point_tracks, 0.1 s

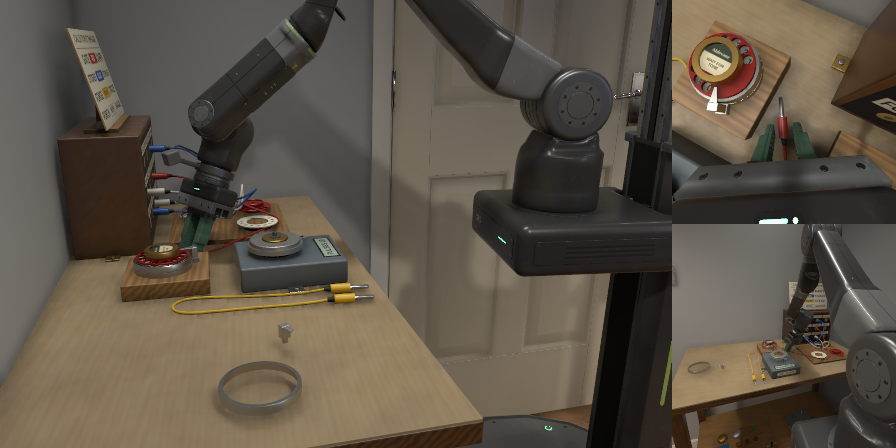R -256 46 1023, -29 96 -2, -71 -21 67, 26. Base. Camera 363, -1 -95 -30
0: (209.7, 184.1, 1.025)
1: (196.5, 252.4, 1.007)
2: (182.4, 246.2, 1.038)
base: (0.000, 0.000, 0.000)

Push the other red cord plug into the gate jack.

0: (209.7, 184.0, 1.025)
1: (192.5, 250.5, 1.016)
2: (186.3, 247.8, 1.029)
